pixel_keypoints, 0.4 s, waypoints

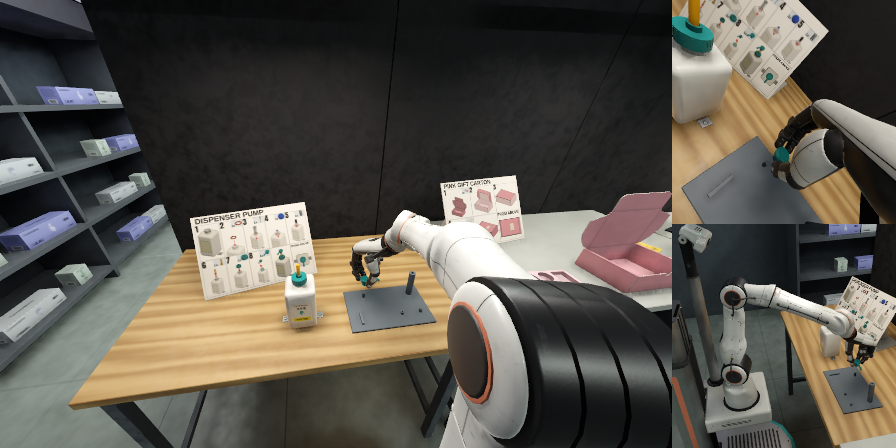R 100 190 775, 1 87 49, -51 -42 75, 24, tips 22 45 176, 34 89 178, 8 90 177, -14 59 80, -31 59 73. Base. Camera 1374, 0 -88 -48

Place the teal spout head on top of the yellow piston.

R529536494530583501524576487t501514496i499493498m500493498r500502499l501500500 B500500500
